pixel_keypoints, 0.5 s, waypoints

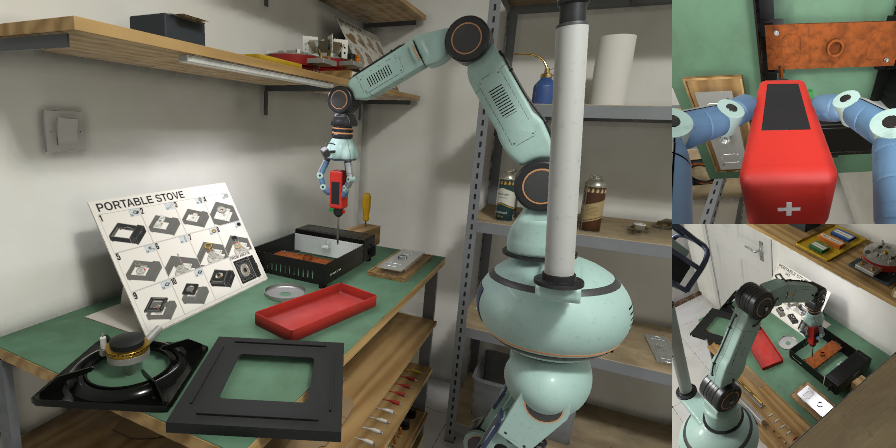R 8 -94 1300, -6 97 25, -51 -24 82, 41, tips 0 -29 145, 25 15 145, -23 14 144. Base. Camera 443, 4 -98 -22

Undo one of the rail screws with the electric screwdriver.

R500405485501471489494467480t500530484i467476476m532481477
